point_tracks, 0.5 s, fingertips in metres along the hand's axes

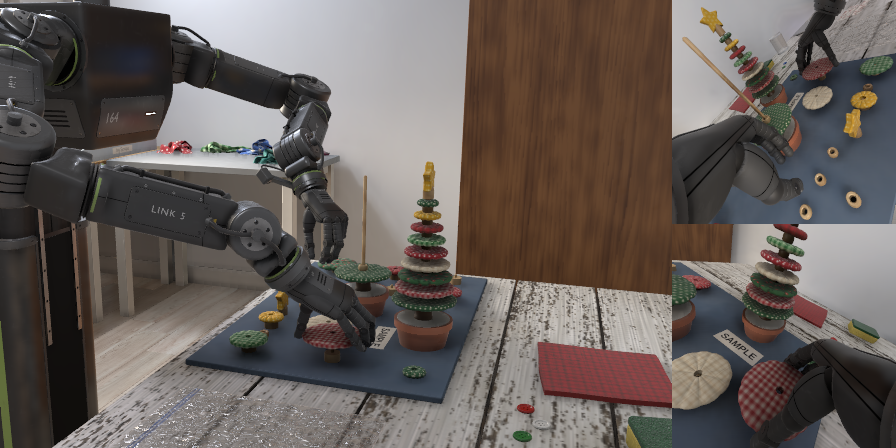R -4 153 976, 4 85 53, 99 3 -13, 81, tips 13 -9 104, 17 87 105, 3 87 105, -10 82 102, -24 81 89. L -30 55 1233, -8 99 11, -67 -14 72, 25, tips 13 -20 104, 20 -58 105, 5 -58 105, -8 -34 55, -18 -33 50. Base. Camera 409, 1 -98 -22
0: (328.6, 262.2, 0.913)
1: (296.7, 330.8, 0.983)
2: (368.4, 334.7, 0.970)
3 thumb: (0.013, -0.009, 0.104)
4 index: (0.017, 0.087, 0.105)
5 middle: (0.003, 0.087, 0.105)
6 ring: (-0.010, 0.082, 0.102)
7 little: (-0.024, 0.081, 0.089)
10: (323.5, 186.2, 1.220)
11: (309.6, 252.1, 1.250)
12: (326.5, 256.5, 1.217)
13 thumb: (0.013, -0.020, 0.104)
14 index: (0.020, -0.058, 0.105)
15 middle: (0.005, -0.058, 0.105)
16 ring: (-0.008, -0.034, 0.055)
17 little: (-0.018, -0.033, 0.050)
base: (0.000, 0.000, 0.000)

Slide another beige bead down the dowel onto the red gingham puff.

0: (338.6, 172.0, 0.935)
1: (310.8, 245.5, 1.004)
2: (372.6, 247.9, 0.993)
3 thumb: (0.013, 0.004, 0.107)
4 index: (0.017, 0.081, 0.106)
5 middle: (0.003, 0.082, 0.106)
6 ring: (-0.010, 0.081, 0.102)
7 little: (-0.024, 0.082, 0.089)
10: (322.9, 205.5, 1.228)
11: (309.1, 270.7, 1.257)
12: (326.0, 275.5, 1.224)
13 thumb: (0.012, -0.021, 0.104)
14 index: (0.020, -0.057, 0.105)
15 middle: (0.005, -0.057, 0.105)
17 little: (-0.018, -0.033, 0.051)
